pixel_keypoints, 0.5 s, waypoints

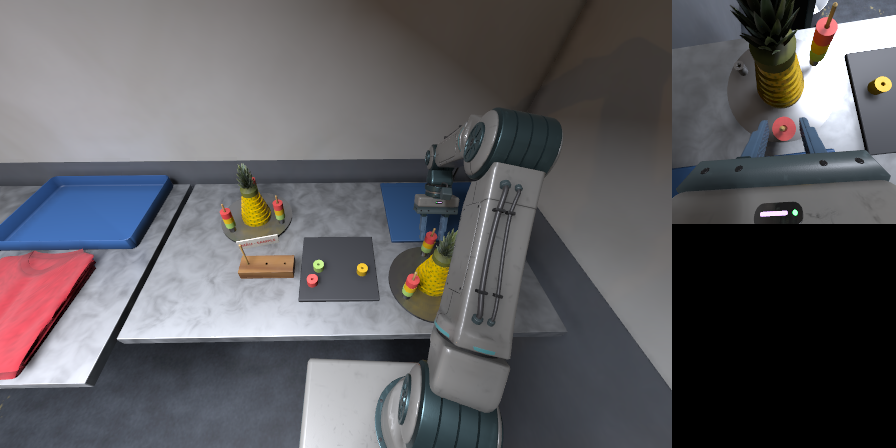R 281 35 790, -1 95 31, -100 -2 2, 43. Base. Camera 715, 0 -67 -75

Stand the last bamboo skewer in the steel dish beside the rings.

R598424435604490438581489438 B500500500
